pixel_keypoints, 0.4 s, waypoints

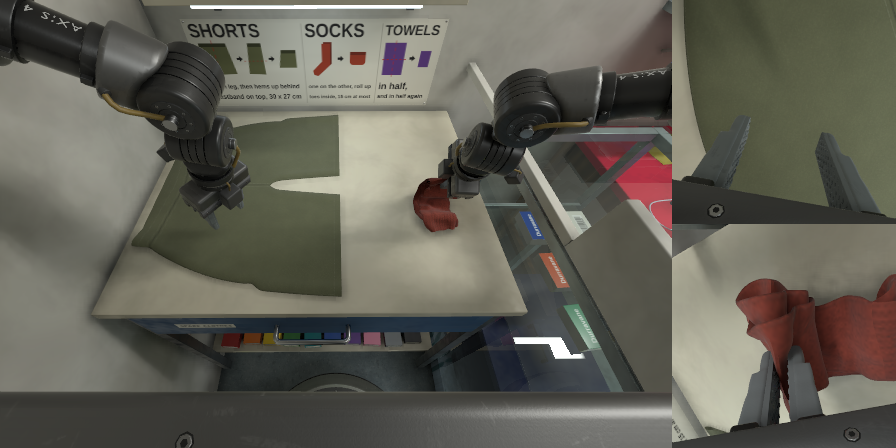R 260 -100 667, 3 10 99, -6 99 -10, 9. L -226 -23 580, -17 47 87, 59 -66 47, 56. Base. Head 0 54. Camera 704, 0 -58 -81

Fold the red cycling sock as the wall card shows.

R627433512607439509607452513 L378428500 B500500500 E500500
